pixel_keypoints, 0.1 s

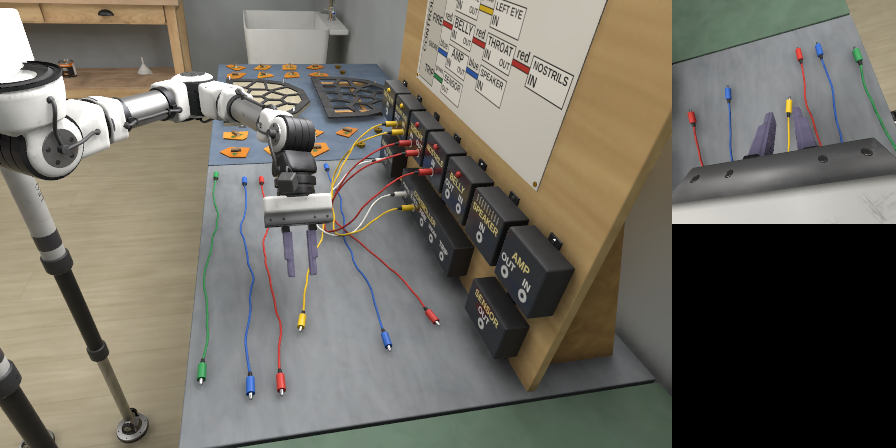R -56 74 725, 8 99 -6, -98 7 -18, 25. Base. Camera 574, 5 -81 -58

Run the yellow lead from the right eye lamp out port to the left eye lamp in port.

R465482483480591479452593484 B500500500
